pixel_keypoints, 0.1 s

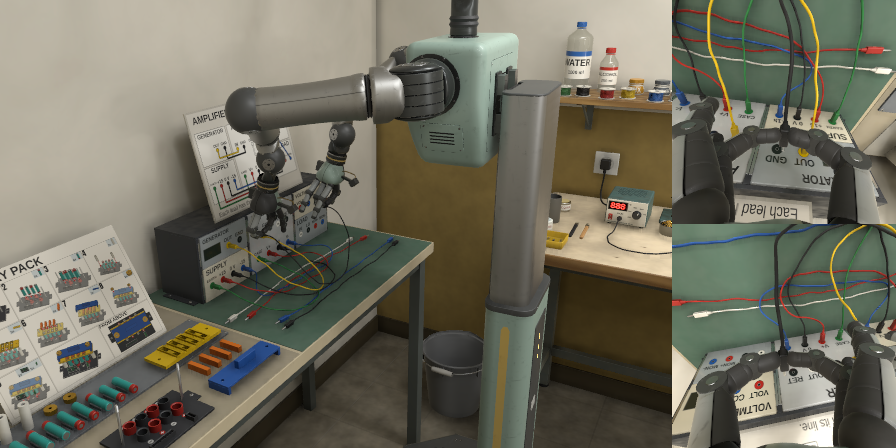R -38 -53 1916, -24 89 37, -55 19 -81, 5, tips 0 -13 129, 23 77 146, 0 11 129, -23 78 145. L -208 32 1749, -16 86 48, -49 36 -80, 5, tips 0 13 129, 23 -79 145, 0 -11 129, -23 -81 144. Base. Camera 815, -3 -93 -36

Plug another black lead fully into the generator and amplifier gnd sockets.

R487422509479475505476477508t500518487i500500499m500474480r500500501 L423467511416524514421521510t500482487i500501500m500526480r500500500 B500500500
